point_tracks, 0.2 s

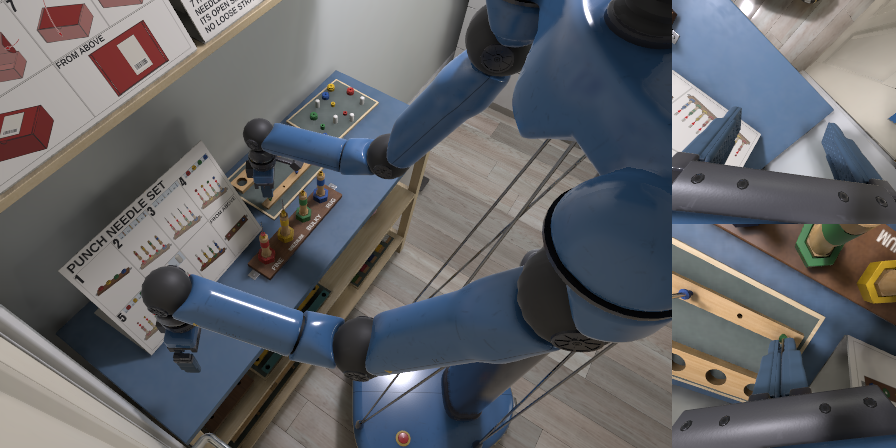R -187 -89 1350, -2 55 84, 4 84 -54, 5. L -268 226 952, -3 55 83, -1 83 -55, 94. Base. Camera 1143, 3 -55 -84
0: (262.5, 161.9, 1.249)
1: (267.0, 186.8, 1.357)
2: (266.6, 194.0, 1.343)
10: (181.5, 315.6, 0.852)
11: (190.8, 369.5, 0.921)
12: (200.8, 312.4, 0.983)
base: (0.000, 0.000, 0.000)

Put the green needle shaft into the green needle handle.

0: (262.5, 161.8, 1.249)
1: (266.9, 187.4, 1.355)
2: (266.6, 193.2, 1.344)
10: (181.4, 315.6, 0.852)
11: (190.7, 369.5, 0.921)
12: (200.7, 312.4, 0.983)
